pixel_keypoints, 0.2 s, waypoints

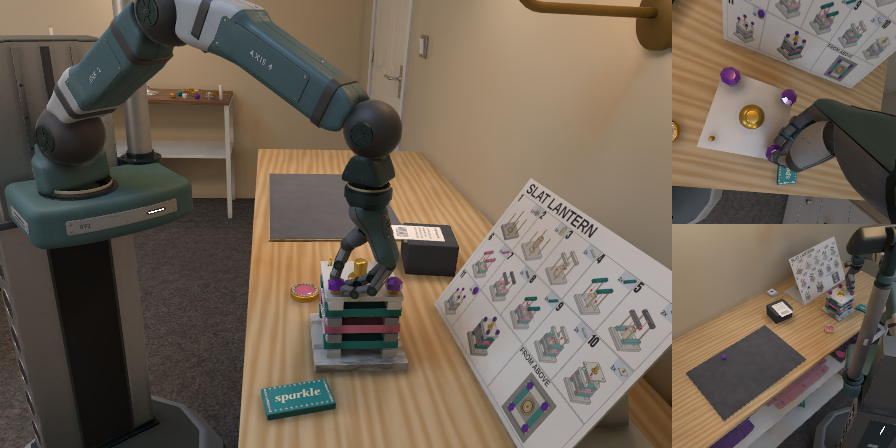R 11 82 798, -60 64 49, 73 69 0, 9, tips 14 36 125, 21 59 125, 4 60 125. Base. Camera 545, 5 -92 -39

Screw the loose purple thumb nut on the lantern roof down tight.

R548517474500575503507590498t501506499i500496499m501497500 B500500500
